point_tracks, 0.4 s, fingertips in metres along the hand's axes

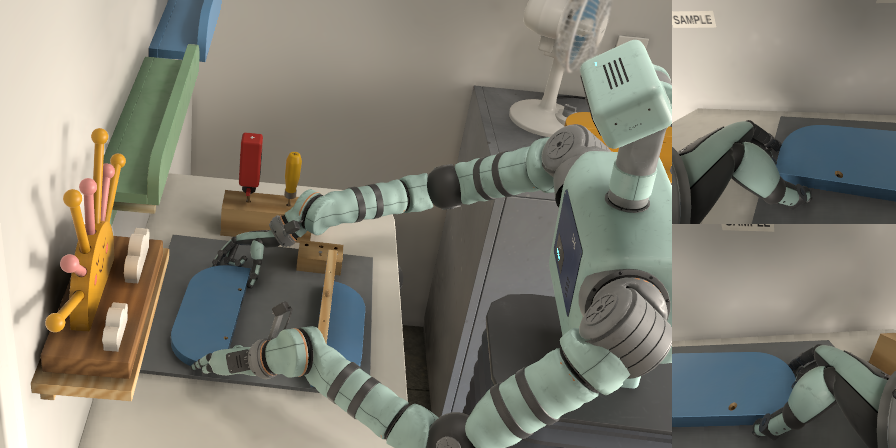R -202 100 1834, -40 91 -13, -88 -34 32, 49, tips 12 -1 105, 11 85 104, 5 37 61. L -210 240 1636, -36 18 92, 91 -15 39, 37, tips 13 -7 105, 11 -78 107, 5 -36 62. Base. Camera 1174, 11 -81 -57
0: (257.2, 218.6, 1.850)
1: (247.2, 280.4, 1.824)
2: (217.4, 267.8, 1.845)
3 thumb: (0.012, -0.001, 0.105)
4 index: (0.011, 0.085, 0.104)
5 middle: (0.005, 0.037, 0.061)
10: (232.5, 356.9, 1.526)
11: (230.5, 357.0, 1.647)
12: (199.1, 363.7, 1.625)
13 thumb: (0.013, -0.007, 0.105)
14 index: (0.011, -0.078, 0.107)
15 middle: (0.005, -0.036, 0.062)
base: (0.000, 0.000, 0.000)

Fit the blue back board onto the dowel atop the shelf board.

0: (255.8, 221.9, 1.840)
1: (242.6, 282.7, 1.815)
2: (219.1, 272.8, 1.832)
3 thumb: (0.013, 0.004, 0.106)
4 index: (0.013, 0.072, 0.106)
10: (232.4, 350.9, 1.536)
11: (227.5, 352.0, 1.655)
12: (203.1, 357.0, 1.638)
13 thumb: (0.013, -0.009, 0.105)
14 index: (0.013, -0.077, 0.107)
15 middle: (0.005, -0.037, 0.059)
